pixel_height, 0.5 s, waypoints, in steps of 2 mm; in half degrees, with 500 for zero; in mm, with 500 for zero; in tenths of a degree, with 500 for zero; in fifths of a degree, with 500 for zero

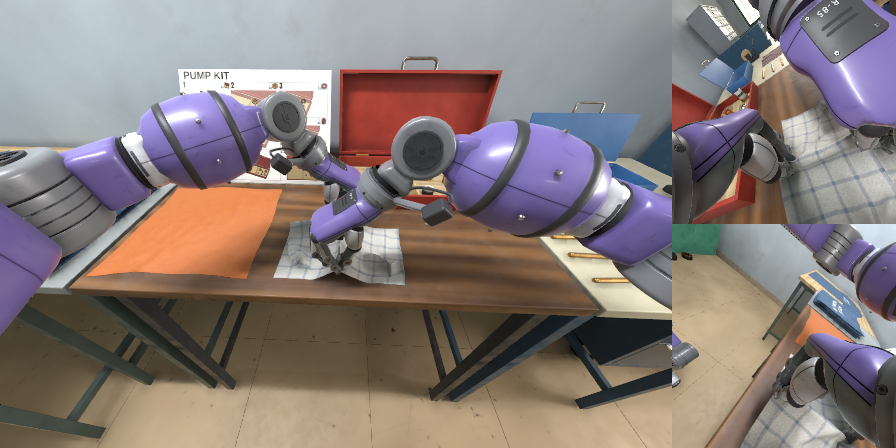R 1 304 241, 1 100 0, -100 1 -5, 0, tips 15 39 124, 23 45 124, 7 51 125, -10 43 56. L 16 303 367, -1 100 0, -99 -1 -11, 0, tips 15 -39 124, 24 -52 126, 6 -55 125, -10 -43 56. Base. Head 3 41. Camera 1151, 0 66 75, 100 0 0

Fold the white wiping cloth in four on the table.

R315227458500498500500t502518493i498495498m499492496r500500500 L326185458499498500500t503481493i497510496m499508496r500500500 B500500500
